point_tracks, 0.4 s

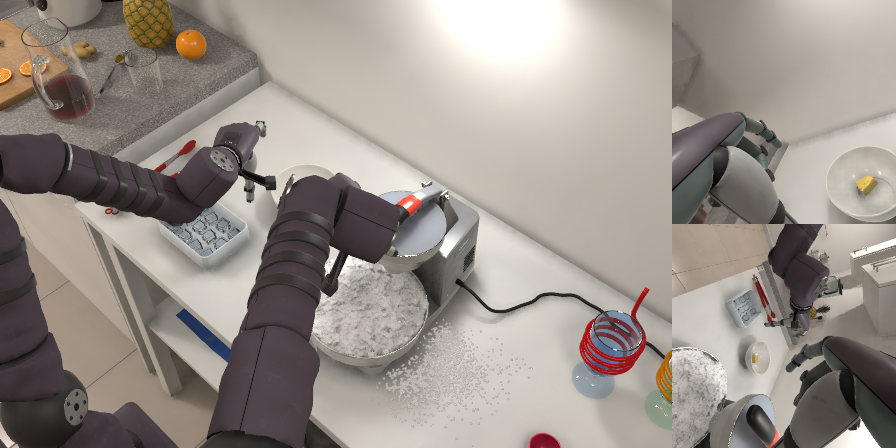R 34 7 1101, 40 22 89, -73 -51 46, 80, tips 15 -23 138, 15 109 140, 7 35 79, -9 32 69, -22 32 62. L -154 -115 1391, 8 28 95, -15 95 -27, 82, tips 15 25 137, 15 -109 140, 7 -35 80, -9 -33 70, -23 -32 62. Camera 1175, -1 -66 -75
0: (324.7, 209.4, 0.995)
1: (382.2, 244.7, 1.079)
2: (333.5, 211.3, 1.124)
3: (0.015, -0.023, 0.138)
4: (0.015, 0.109, 0.140)
5: (0.007, 0.035, 0.079)
6: (-0.009, 0.032, 0.069)
7: (-0.022, 0.032, 0.062)
10: (242.4, 139.0, 1.277)
11: (250.4, 188.3, 1.378)
12: (260.1, 139.4, 1.405)
13: (0.015, 0.025, 0.137)
14: (0.015, -0.109, 0.140)
15: (0.007, -0.035, 0.080)
16: (-0.009, -0.033, 0.070)
17: (-0.023, -0.032, 0.062)

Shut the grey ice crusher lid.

0: (314.0, 210.4, 0.938)
1: (376.0, 248.3, 1.021)
2: (324.3, 212.4, 1.068)
3: (0.015, -0.025, 0.138)
4: (0.015, 0.110, 0.140)
7: (-0.023, 0.033, 0.061)
10: (242.6, 139.2, 1.276)
11: (250.6, 188.3, 1.377)
12: (260.3, 139.4, 1.404)
13: (0.015, 0.025, 0.138)
17: (-0.022, -0.032, 0.062)
